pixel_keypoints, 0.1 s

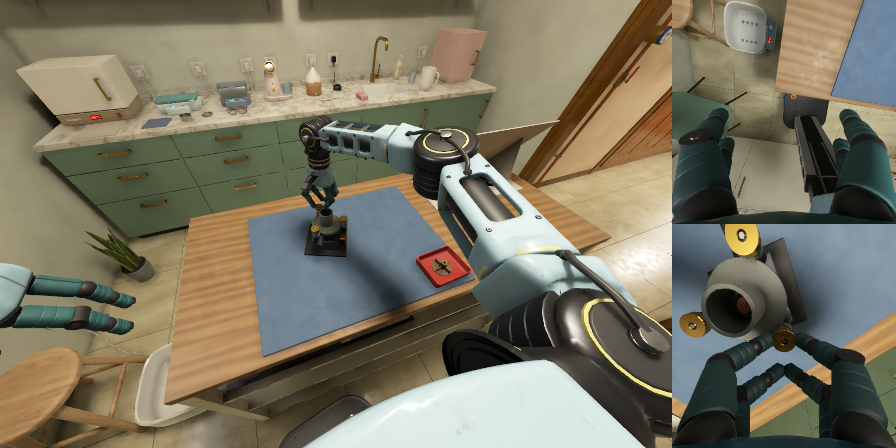R -45 -68 699, 0 69 72, -92 -28 27, 18, tips 18 -17 131, 19 18 131, -19 6 127, -19 -6 127. L -329 135 262, 0 69 73, 88 -34 33, 112, tips 19 66 131, 19 -66 131, -19 -66 131, -19 66 131. Base. Head -28 47. Camera 579, 0 -69 -73

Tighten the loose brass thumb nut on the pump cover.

R481417502490467508475466496t500497500i500503500m500503500r500497500 L110599501 B500500500 E501500
